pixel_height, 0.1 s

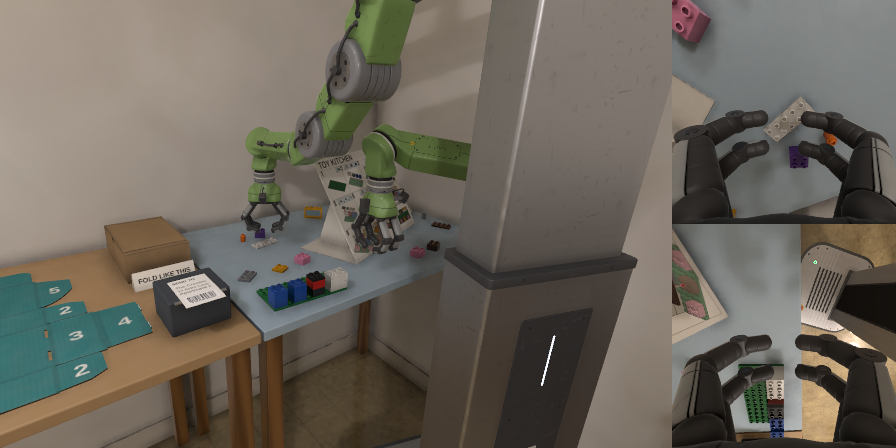R 109 381 891, 0 100 0, 58 0 -81, 23, tips 19 -19 131, 18 19 130, -18 19 131, -18 -19 131. L -192 418 1092, 0 100 0, -100 0 -7, 32, tips 18 24 131, 18 -24 130, -18 -24 130, -18 24 131. Base. Camera 467, 1 34 94, 100 -3 0

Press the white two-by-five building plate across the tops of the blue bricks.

R374249086500500500499t500500500i500500500m500500500r500500500 L265233040500500500501t500500500i500500500m500500500r500500500 B500500500
